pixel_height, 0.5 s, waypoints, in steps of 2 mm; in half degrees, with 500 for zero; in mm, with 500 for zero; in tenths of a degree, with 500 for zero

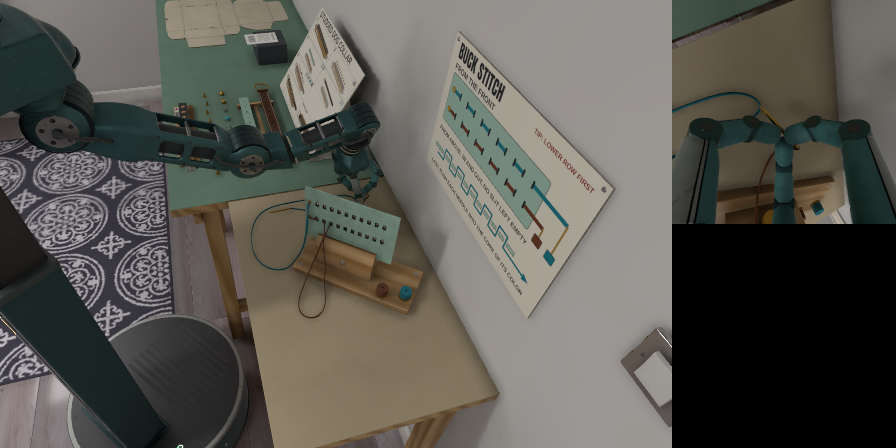R 110 844 879, 35 93 -10, 77 -34 -54, 4, tips 0 -13 135, 8 5 136, -7 4 136. Base. Camera 889, 3 74 67, 100 -4 0

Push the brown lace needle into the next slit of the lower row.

R377191032472433486496t500502499i494497496m505497497 B500500500
